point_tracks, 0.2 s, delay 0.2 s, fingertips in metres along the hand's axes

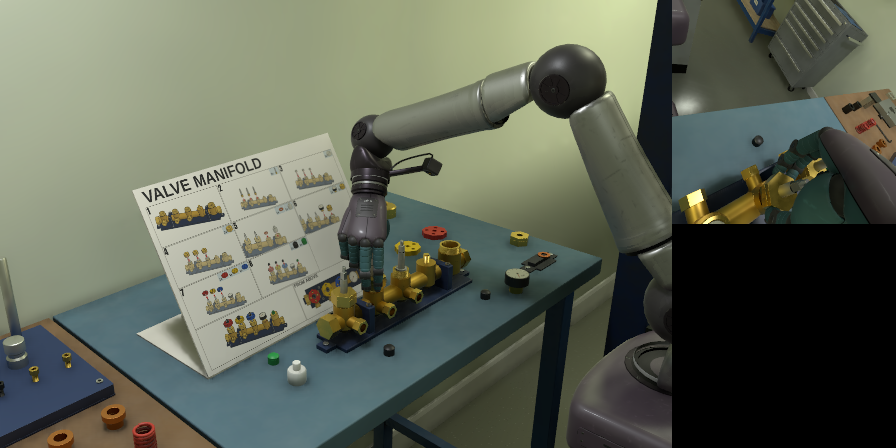R 62 89 1204, 1 92 39, -16 39 -91, 29, tips 14 23 124, 24 66 125, 6 67 126, -10 41 58, -21 40 52. Base. Camera 632, -1 -92 -38
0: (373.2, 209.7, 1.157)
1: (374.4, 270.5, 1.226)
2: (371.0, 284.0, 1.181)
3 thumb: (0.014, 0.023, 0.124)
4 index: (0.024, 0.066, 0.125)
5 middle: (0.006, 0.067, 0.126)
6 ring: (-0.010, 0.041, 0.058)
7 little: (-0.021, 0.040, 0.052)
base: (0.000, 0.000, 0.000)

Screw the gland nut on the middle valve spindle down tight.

0: (373.2, 208.6, 1.158)
1: (381.2, 274.1, 1.211)
2: (363.3, 278.4, 1.197)
3 thumb: (0.017, 0.044, 0.118)
4 index: (0.022, 0.056, 0.122)
5 middle: (0.006, 0.056, 0.121)
6 ring: (-0.010, 0.041, 0.057)
7 little: (-0.021, 0.041, 0.051)
